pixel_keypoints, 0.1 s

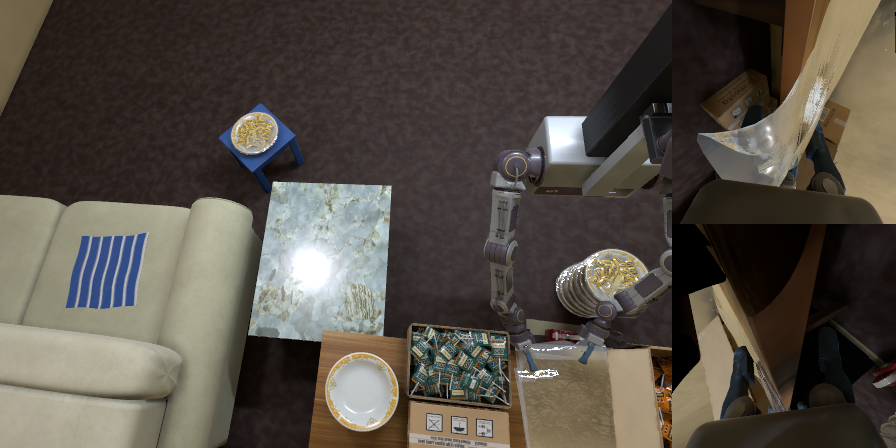R 657 476 1449, 34 93 13, -6 -12 99, 72. L 829 444 1416, -34 91 24, -34 12 -93, 44. Base. Camera 1987, -12 -35 -93

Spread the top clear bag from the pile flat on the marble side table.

R678657502694712507682695500 L762650500747703491741686509 B500500500
